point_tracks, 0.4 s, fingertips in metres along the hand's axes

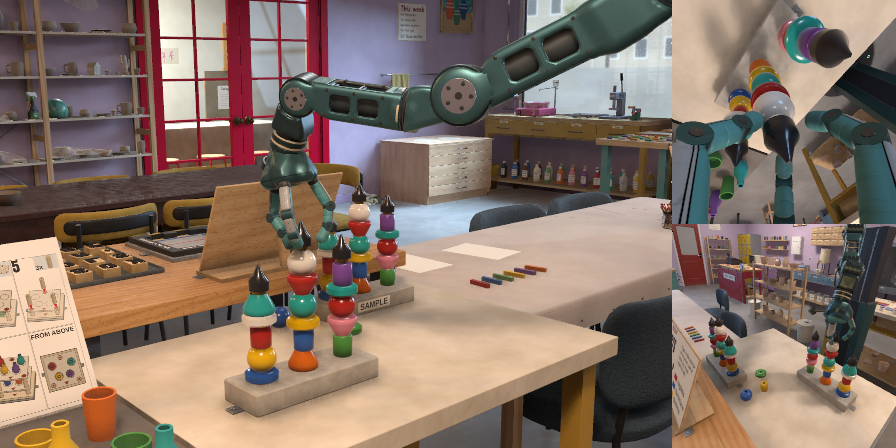R -58 24 1345, 20 98 2, 72 -14 -68, 48, tips 0 -32 153, 28 16 153, -28 16 153. Base. Camera 549, -1 -98 -19
0: (286.8, 168.2, 1.343)
1: (287.6, 239.8, 1.368)
2: (315.2, 234.8, 1.322)
3 thumb: (0.000, -0.032, 0.153)
4 index: (0.028, 0.016, 0.153)
5 middle: (-0.028, 0.016, 0.153)
base: (0.000, 0.000, 0.000)

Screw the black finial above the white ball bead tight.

0: (286.6, 167.8, 1.349)
1: (291.7, 238.3, 1.365)
2: (308.2, 235.2, 1.332)
3 thumb: (0.000, -0.020, 0.153)
4 index: (0.017, 0.010, 0.153)
5 middle: (-0.017, 0.010, 0.153)
